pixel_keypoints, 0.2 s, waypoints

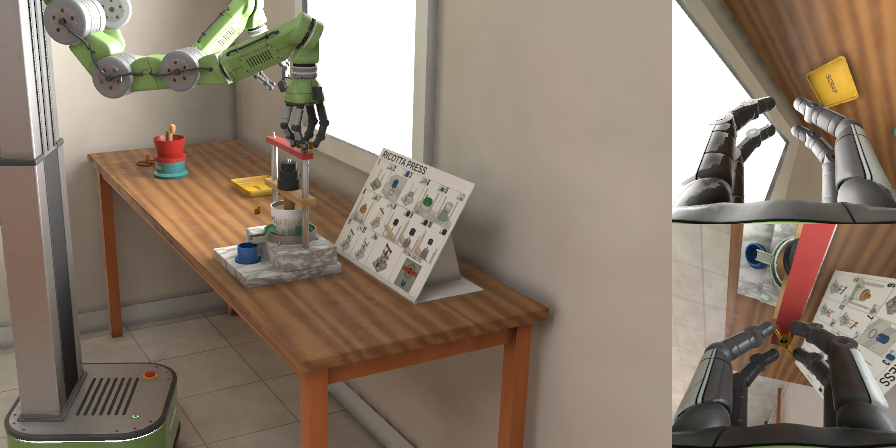R -73 -194 2118, -1 95 30, 72 -20 67, 16, tips 19 -18 146, 18 14 146, -18 18 147, -18 -14 146. L -183 -436 2767, 31 86 39, -94 24 22, 20, tips 18 18 147, 18 -18 146, -18 -18 146, -18 18 147. Base. Camera 1540, 0 -95 -30

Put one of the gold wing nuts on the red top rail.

R468296499464372503472371496t500513496i500483493m500481493r500517493 L427233500433292500448285500t500500500i500499500m500500500r500500500 B499500499
